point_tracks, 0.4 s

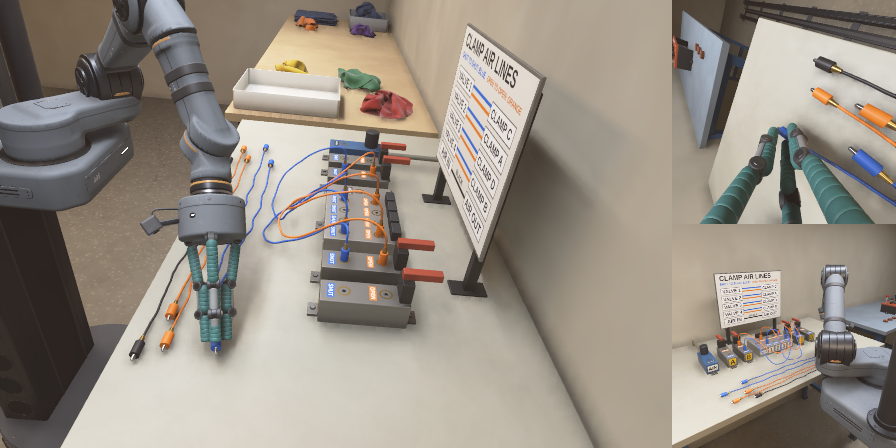R -177 159 656, 8 98 -17, -95 12 29, 17. Base. Camera 1362, 10 -83 -54
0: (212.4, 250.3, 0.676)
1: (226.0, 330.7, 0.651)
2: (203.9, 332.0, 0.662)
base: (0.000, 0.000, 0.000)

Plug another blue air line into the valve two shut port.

0: (215.0, 203.5, 0.639)
1: (224.2, 287.6, 0.631)
2: (212.9, 287.5, 0.640)
